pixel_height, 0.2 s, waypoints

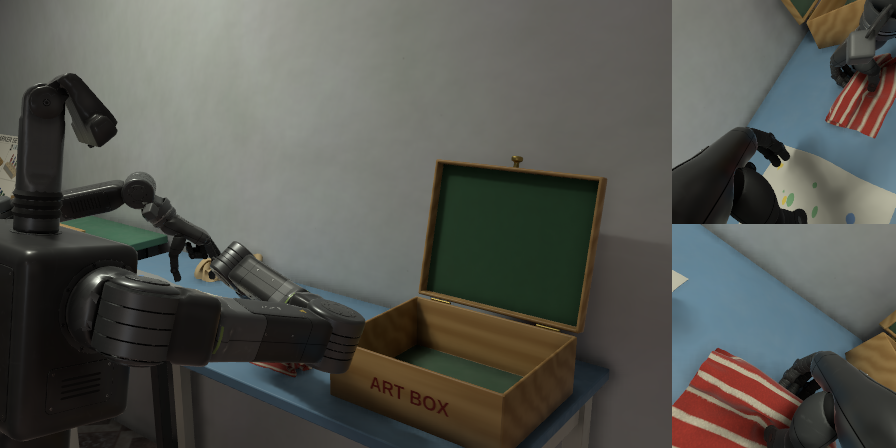R -122 596 1349, 0 100 0, 79 0 61, 45, tips 15 17 124, 21 78 125, 4 78 125, -13 76 121, -28 74 109. L -320 493 1501, 0 100 0, -96 0 -27, 60, tips 15 -9 125, 24 -84 125, 6 -84 126, -10 -40 66, -21 -39 59. Base. Camera 615, 0 25 97, 100 1 0

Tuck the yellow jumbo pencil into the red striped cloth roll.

R279344017500500500485t500509499i500496500m500497500r500499500l501499500 L194273122500500500501t500500500i500500500m500500500r500500500l500500499 B500500500
